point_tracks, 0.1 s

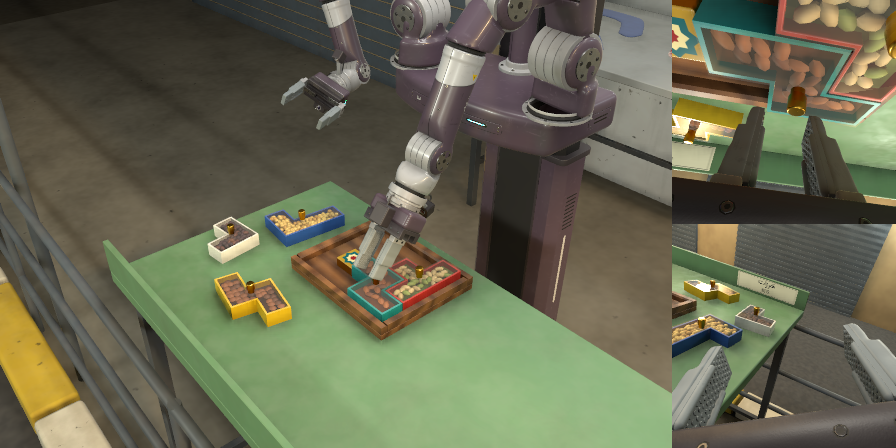R -74 -264 1617, -54 53 -65, -79 -58 19, 94. L 60 76 1230, -44 88 16, 60 42 -68, 33. Base. Camera 818, -3 -84 -55
0: (331.3, 88.2, 1.695)
1: (322.5, 122.8, 1.606)
2: (283.9, 95.8, 1.627)
10: (400.3, 205.6, 1.211)
11: (378.8, 273.0, 1.212)
12: (359.8, 259.0, 1.248)
base: (0.000, 0.000, 0.000)

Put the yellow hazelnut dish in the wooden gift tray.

0: (331.4, 88.2, 1.695)
1: (322.6, 122.7, 1.606)
2: (284.0, 95.7, 1.628)
10: (373.7, 198.4, 1.208)
11: (354.2, 267.0, 1.206)
12: (333.4, 252.2, 1.245)
